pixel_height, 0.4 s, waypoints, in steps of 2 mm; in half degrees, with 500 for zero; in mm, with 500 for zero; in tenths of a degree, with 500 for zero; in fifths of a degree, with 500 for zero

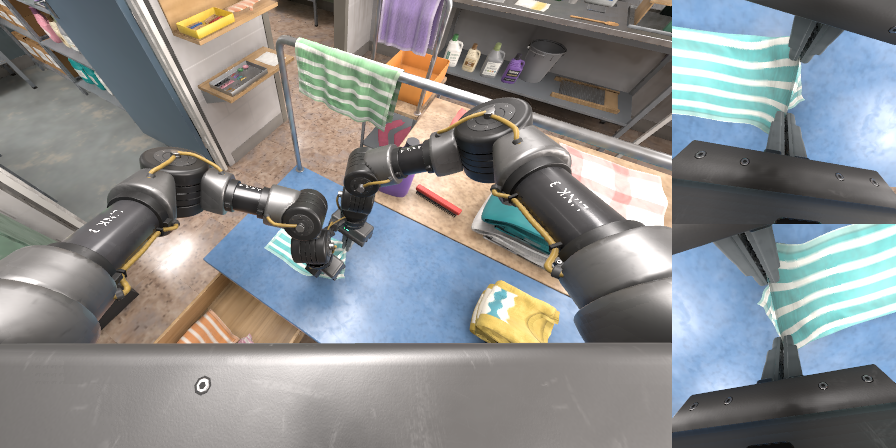R 34 679 346, -9 99 -11, -78 0 62, 3. L -22 678 278, 14 97 18, 78 0 -62, 2. Base. Head 0 58. Camera 1623, 0 85 53, 100 0 0

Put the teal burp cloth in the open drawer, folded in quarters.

R348246466499495501501 L331267466499496500501 B500500500 E500500
